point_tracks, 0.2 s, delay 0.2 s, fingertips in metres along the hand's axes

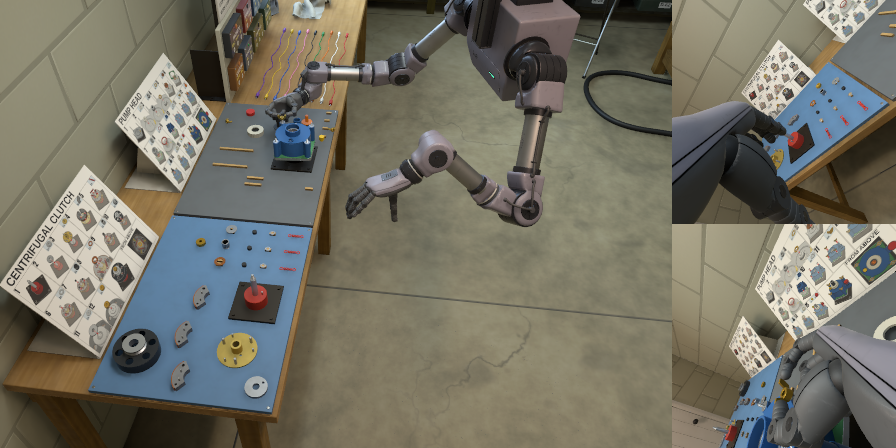R -183 -358 1904, 5 68 -73, -98 16 8, 14, tips 15 26 109, 22 64 109, 5 44 68, -12 41 60, -27 39 54. L 92 -26 1434, -21 85 48, 98 17 13, 96, tips 15 12 123, 26 -105 124, 5 -106 125, -16 -106 122, -40 -102 103. Base. Camera 1213, 0 -71 -70
0: (281.3, 97.9, 1.992)
1: (285.4, 115.6, 1.903)
2: (275.6, 117.3, 1.906)
3 thumb: (0.015, 0.026, 0.109)
4 index: (0.022, 0.064, 0.109)
5 middle: (0.005, 0.044, 0.068)
6 ring: (-0.012, 0.041, 0.060)
7 little: (-0.027, 0.039, 0.054)
10: (383.4, 170.1, 1.377)
11: (393.4, 216.6, 1.442)
12: (349.0, 208.6, 1.427)
13 thumb: (0.015, 0.012, 0.123)
14 index: (0.026, -0.105, 0.124)
15 middle: (0.005, -0.106, 0.125)
16 ring: (-0.016, -0.106, 0.122)
17 little: (-0.040, -0.102, 0.103)
base: (0.000, 0.000, 0.000)

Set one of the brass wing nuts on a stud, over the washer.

0: (281.5, 100.1, 1.999)
1: (285.1, 118.1, 1.910)
2: (276.4, 119.6, 1.913)
3 thumb: (0.016, 0.028, 0.108)
4 index: (0.022, 0.062, 0.108)
10: (383.4, 170.1, 1.377)
11: (393.4, 216.5, 1.442)
12: (349.0, 208.6, 1.427)
